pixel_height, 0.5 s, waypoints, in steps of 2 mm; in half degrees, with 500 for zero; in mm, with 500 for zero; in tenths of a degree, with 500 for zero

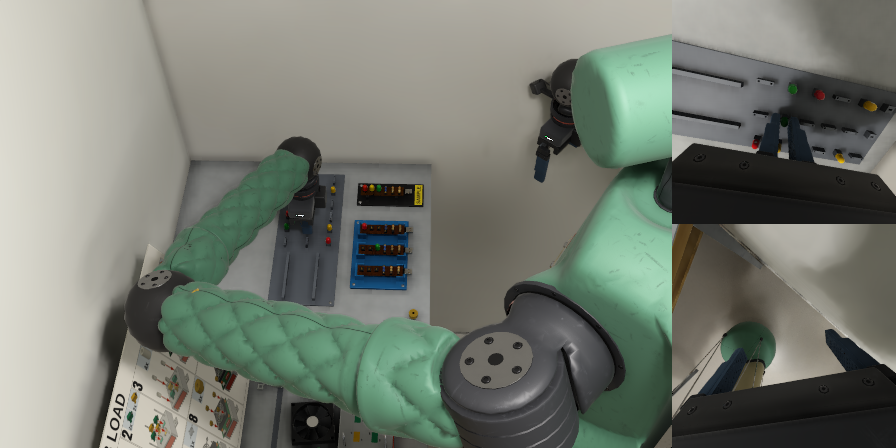R 363 1381 1161, -1 100 0, 68 1 74, 110. L -147 1481 1091, 0 100 0, 9 0 100, 13. Base. Camera 2359, -5 80 59, 100 6 0

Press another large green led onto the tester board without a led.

R556157489500500500500 L307221443500500500493 B500500500
